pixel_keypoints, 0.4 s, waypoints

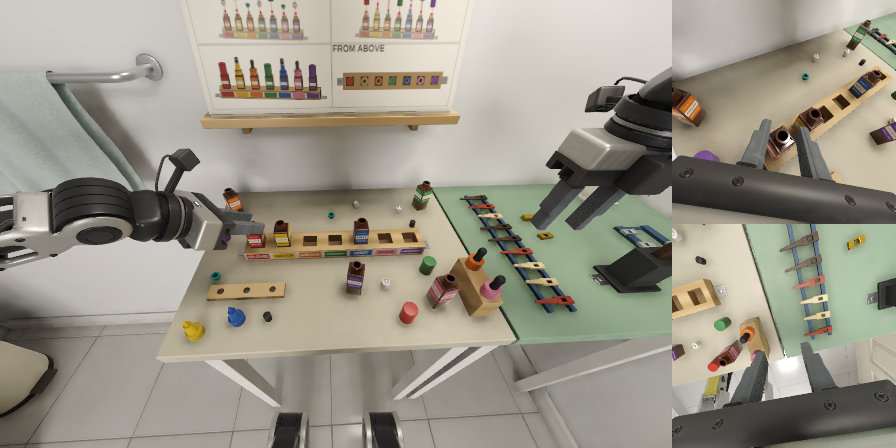R 318 -6 318, 0 71 71, 100 0 0, 42. L -164 -2 432, 51 5 86, 74 48 -47, 32. Base. Head 0 45. Camera 393, 0 -71 -71

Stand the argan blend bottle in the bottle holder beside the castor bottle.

R802368500 L327453481406492478391469494 B500500500
